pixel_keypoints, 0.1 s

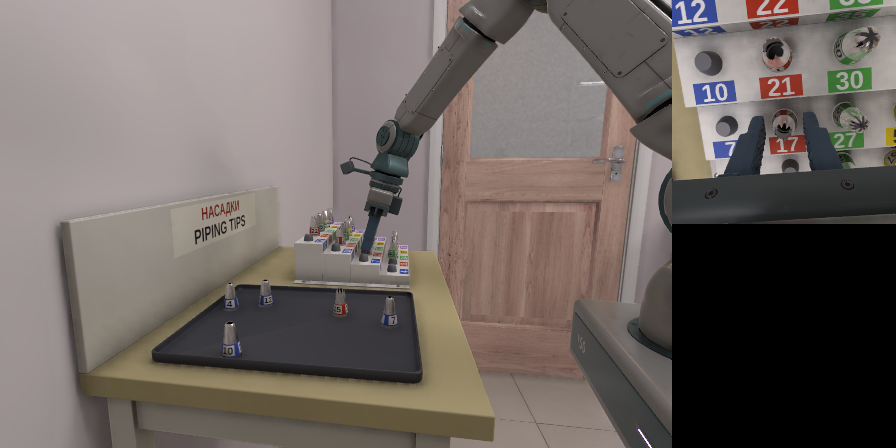R 68 41 800, -25 95 19, 18 -15 97, 33. Camera 233, -1 -99 -16

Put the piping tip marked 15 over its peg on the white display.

R546435496
